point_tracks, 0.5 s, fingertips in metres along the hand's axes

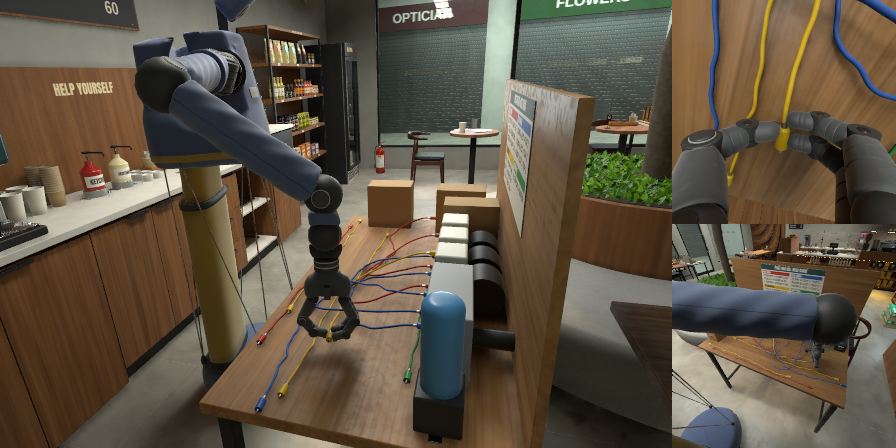R -15 278 1009, 4 96 27, 100 -4 0, 7, tips 0 -16 157, 15 12 160, -15 15 160. Base. Camera 637, -5 -94 -34
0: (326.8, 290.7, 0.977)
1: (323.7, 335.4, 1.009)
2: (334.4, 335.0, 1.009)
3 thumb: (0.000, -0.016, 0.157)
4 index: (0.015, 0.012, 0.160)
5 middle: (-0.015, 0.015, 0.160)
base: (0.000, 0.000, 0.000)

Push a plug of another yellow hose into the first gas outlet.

0: (331.3, 271.9, 0.969)
1: (329.8, 317.8, 1.000)
2: (337.9, 317.0, 1.002)
3 thumb: (0.000, -0.008, 0.153)
4 index: (0.015, 0.004, 0.155)
5 middle: (-0.015, 0.006, 0.156)
